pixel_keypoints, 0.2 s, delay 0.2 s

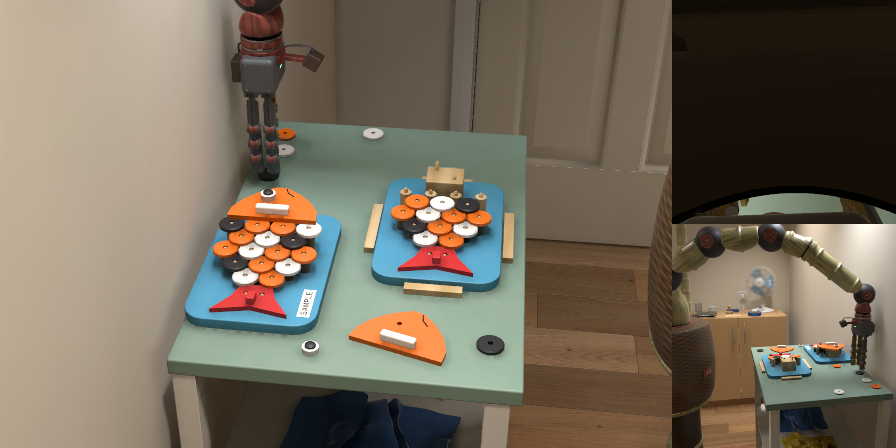R -107 -114 1721, 2 84 54, 15 -54 83, 43. Base. Camera 1669, -2 -84 -55

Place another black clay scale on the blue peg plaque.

R427296504426412504434383504 B500500500
